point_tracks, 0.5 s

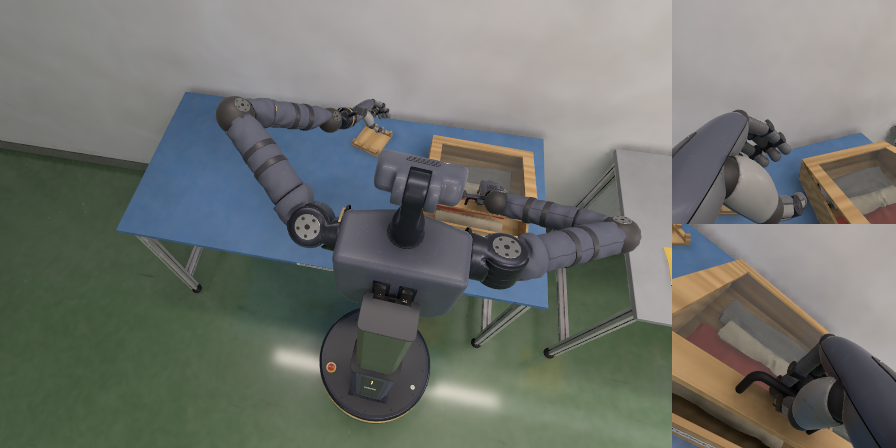R 498 -78 1453, 5 42 91, 25 -89 39, 0, tips 14 45 123, 22 52 126, 4 49 124, -12 47 122, -35 55 110. L 158 -335 1377, 72 37 59, -25 93 -28, 44, tips 15 -17 124, 21 -76 125, 4 -76 125, -13 -77 122, -28 -79 109. Base. Camera 2341, -4 -47 -88
0: (487.9, 183.2, 1.344)
1: (477.9, 203.1, 1.449)
2: (478.6, 198.1, 1.457)
3: (0.014, 0.045, 0.123)
4: (0.022, 0.052, 0.126)
5: (0.004, 0.049, 0.124)
6: (-0.012, 0.047, 0.122)
7: (-0.035, 0.055, 0.110)
10: (357.9, 101.7, 1.306)
11: (381.0, 129.8, 1.368)
12: (385.1, 113.0, 1.385)
13: (0.015, -0.017, 0.124)
14: (0.021, -0.076, 0.125)
15: (0.004, -0.076, 0.125)
16: (-0.013, -0.077, 0.122)
17: (-0.028, -0.079, 0.109)
base: (0.000, 0.000, 0.000)

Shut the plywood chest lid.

0: (484.4, 191.0, 1.370)
1: (475.0, 210.7, 1.473)
2: (475.6, 205.8, 1.482)
3: (0.017, 0.060, 0.116)
4: (0.020, 0.039, 0.120)
5: (0.004, 0.047, 0.123)
7: (-0.033, 0.050, 0.109)
10: (357.9, 101.7, 1.306)
11: (380.9, 129.7, 1.368)
12: (385.2, 112.9, 1.386)
13: (0.015, -0.017, 0.125)
14: (0.021, -0.077, 0.125)
